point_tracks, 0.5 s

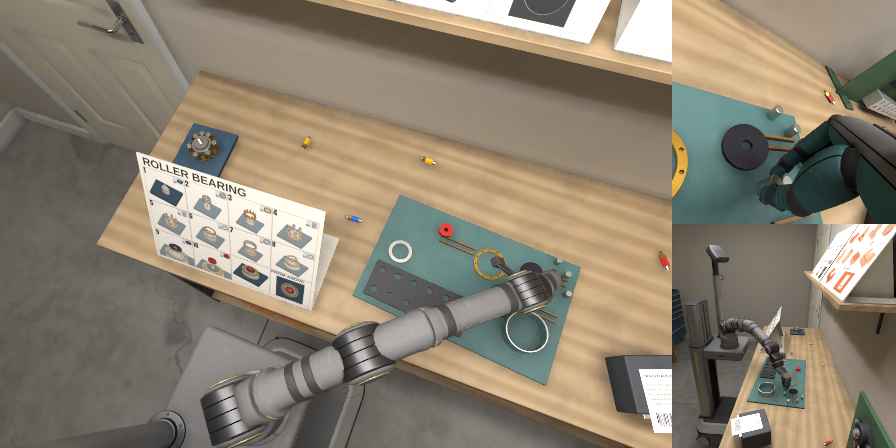R 443 142 934, 6 37 93, 93 -35 8, 2, tips 12 29 105, 14 50 106, 5 38 54. Base. Camera 1871, -5 -36 -93
0: (555.9, 272.7, 0.823)
1: (528.1, 288.2, 0.934)
2: (537.0, 284.5, 0.935)
3: (0.012, 0.029, 0.105)
4: (0.014, 0.050, 0.106)
5: (0.005, 0.038, 0.054)
base: (0.000, 0.000, 0.000)

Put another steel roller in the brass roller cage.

0: (540.7, 240.1, 0.747)
1: (512.8, 260.8, 0.858)
2: (521.3, 257.1, 0.860)
3: (0.014, 0.039, 0.102)
4: (0.015, 0.040, 0.103)
